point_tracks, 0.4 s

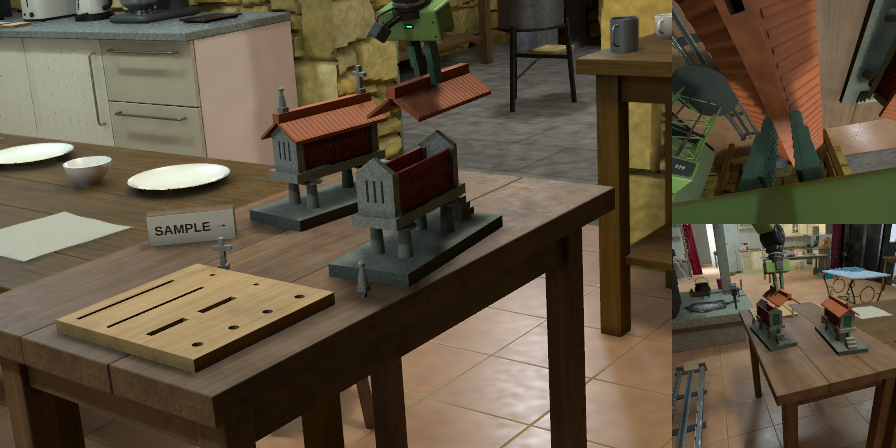R 157 -233 1860, 25 84 48, -80 -10 59, 17. Base. Camera 548, -8 -96 -28
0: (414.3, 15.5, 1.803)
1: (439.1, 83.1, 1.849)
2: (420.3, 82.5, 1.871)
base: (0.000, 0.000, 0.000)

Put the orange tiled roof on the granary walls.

0: (393.6, 31.2, 1.723)
1: (414.9, 101.4, 1.775)
2: (404.1, 101.0, 1.786)
